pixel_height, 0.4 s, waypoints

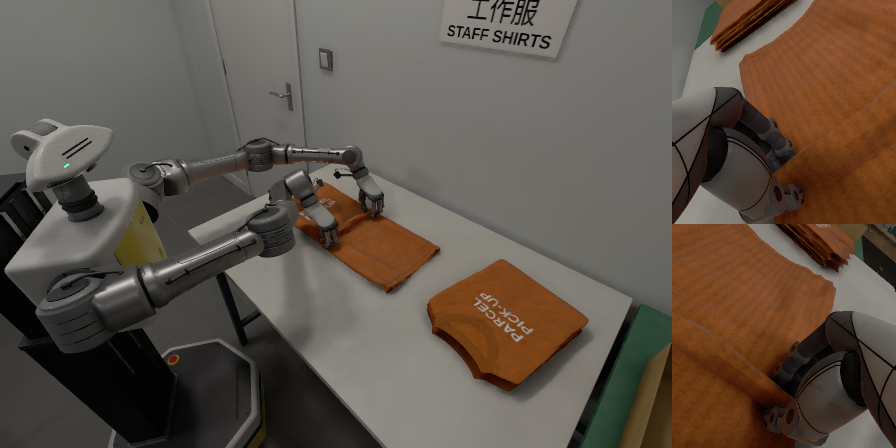R -39 773 869, 3 100 2, 70 -1 -71, 15, tips 16 33 134, 25 64 136, 7 65 135, -11 61 132. L 117 772 1019, 1 100 -1, -70 2 72, 17, tips 15 -32 134, 25 -65 136, 7 -65 136, -11 -58 132. Base. Camera 792, -1 63 78, 100 2 0

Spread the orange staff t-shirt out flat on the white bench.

R327239015500500500485t501507500i500490499m500492500r500491499 L368213014501500502483t501493500i500509499m500509500r500506500 B500500499
